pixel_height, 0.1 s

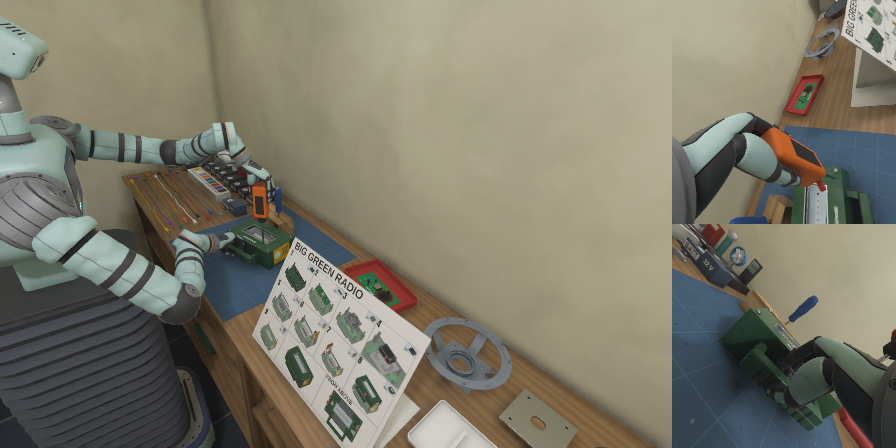R -322 693 951, 26 91 33, 55 -42 72, 14, tips 14 25 104, 18 52 105, 3 52 105. L -214 464 921, -5 100 -3, -100 -5 -5, 37, tips 5 -16 106, 23 -66 109, 0 -66 112. Base. Camera 738, 2 51 86, 100 -4 0

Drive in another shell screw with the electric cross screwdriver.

R235250045500500500486t501514496i499488496m501494498 L262197273499504498485t504465490i499513498m501515497
